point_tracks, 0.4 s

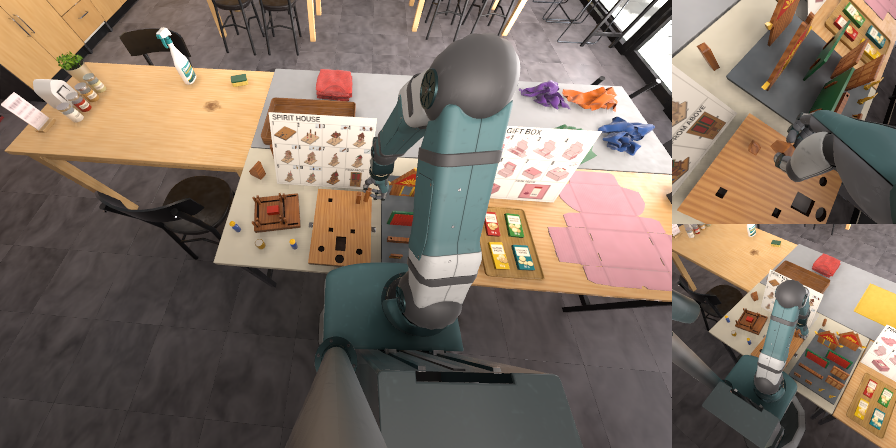R 106 -124 843, -59 21 78, 78 41 47, 9, tips 18 50 119, 23 73 97, 5 75 103. Base. Head 1 65. Camera 856, 0 -42 -91
0: (388.2, 178.1, 0.749)
1: (360.6, 187.9, 0.836)
2: (366.3, 191.6, 0.850)
3: (0.018, 0.050, 0.119)
4: (0.023, 0.073, 0.097)
5: (0.005, 0.075, 0.103)
base: (0.000, 0.000, 0.000)
head: (0.021, 1.137)

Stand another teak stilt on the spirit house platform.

0: (376.9, 199.3, 0.742)
1: (350.7, 211.4, 0.825)
2: (354.8, 213.0, 0.835)
3: (0.020, 0.067, 0.109)
4: (0.023, 0.070, 0.097)
5: (0.005, 0.073, 0.103)
